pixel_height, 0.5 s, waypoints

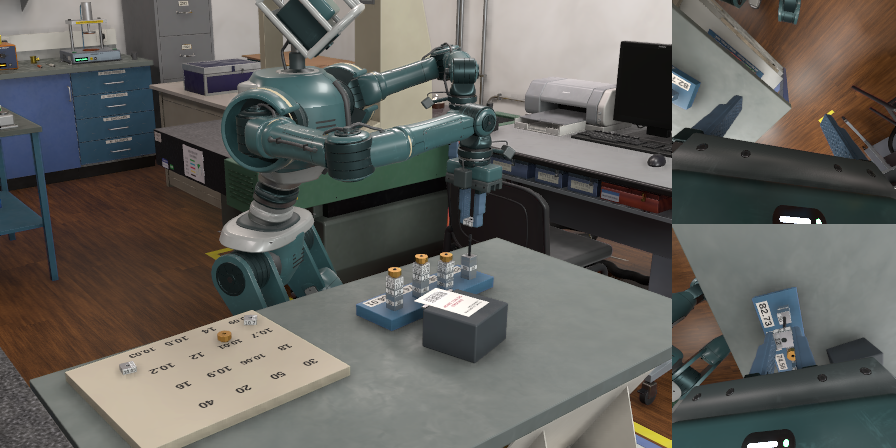R 274 521 1561, -1 100 1, 66 1 -75, 24. L 296 469 1877, 0 100 0, 41 0 91, 110. Base. Camera 678, 0 32 95, 100 1 0

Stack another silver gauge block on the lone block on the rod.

R470227136500500500494 B500500500
